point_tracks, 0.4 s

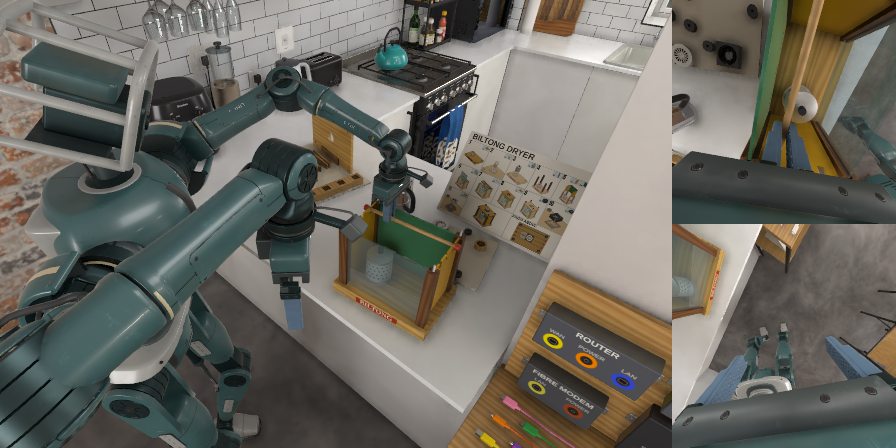R -58 96 598, 0 76 65, 4 65 -76, 110. L 140 -22 1060, 1 76 64, -60 52 -61, 8. Base. Camera 899, 0 -76 -65
0: (289.6, 226.4, 0.521)
1: (297.3, 256.2, 0.648)
2: (294.2, 323.9, 0.549)
10: (391.5, 176.5, 0.983)
11: (385.2, 217.4, 1.052)
12: (390.7, 212.0, 1.069)
base: (0.000, 0.000, 0.000)

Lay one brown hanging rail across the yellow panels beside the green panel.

10: (391.1, 180.2, 0.990)
11: (385.1, 220.3, 1.060)
12: (390.1, 215.5, 1.075)
